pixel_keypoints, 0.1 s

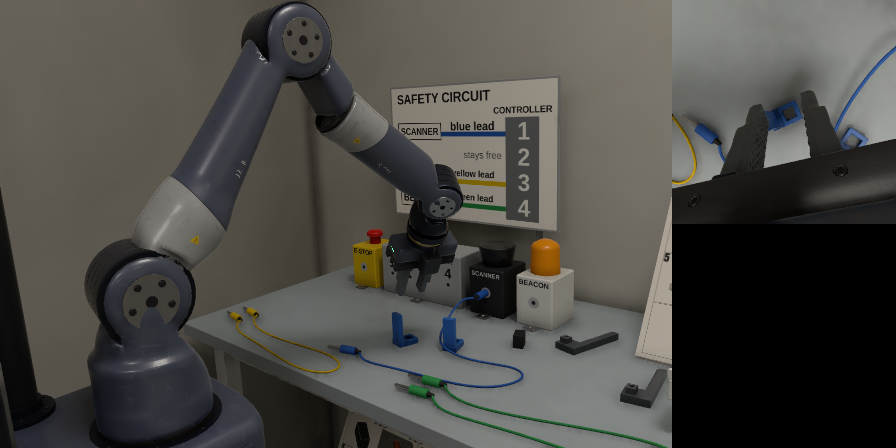R 137 114 1116, -11 74 67, 95 -13 29, 30. Base. Camera 462, -7 -98 -21

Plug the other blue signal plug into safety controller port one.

R581529492551604486574596493
